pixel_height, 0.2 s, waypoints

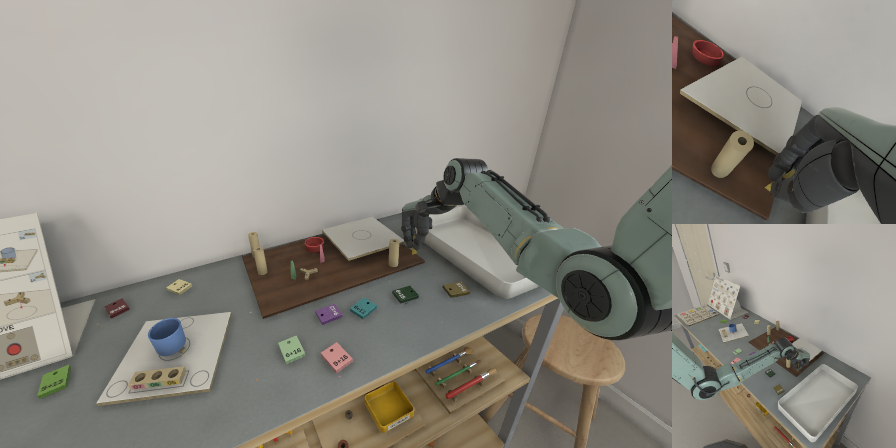R 200 445 718, 0 100 1, -36 -1 93, 0, tips 19 49 148, 31 64 150, 8 61 150, -13 50 74. Base. Camera 500, -2 46 89, 100 5 0

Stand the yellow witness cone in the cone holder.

R415229096499501499500t500505499i499497499m500497499r500500500
